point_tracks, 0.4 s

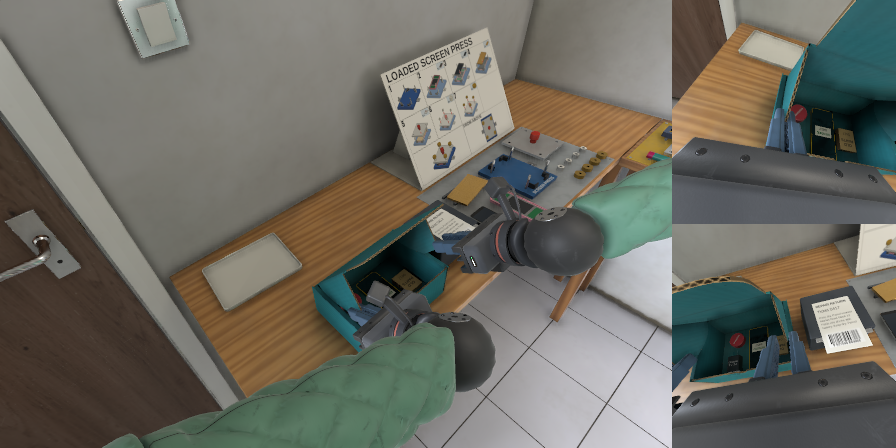R 195 34 663, -47 5 88, 76 -48 43, 16. L 37 147 620, -50 -1 86, 75 -51 43, 2. Base. Camera 639, -9 -73 -68
0: (502.1, 241.2, 0.557)
1: (437.6, 247.0, 0.655)
2: (450.4, 236.9, 0.671)
10: (405.1, 330.3, 0.516)
11: (361.9, 307.2, 0.625)
12: (352.4, 315.4, 0.615)
base: (0.000, 0.000, 0.000)

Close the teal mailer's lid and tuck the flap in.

0: (511.6, 187.5, 0.557)
1: (446.1, 217.0, 0.645)
2: (454.3, 205.3, 0.665)
10: (405.6, 330.3, 0.517)
11: (362.7, 306.6, 0.625)
12: (352.4, 315.4, 0.615)
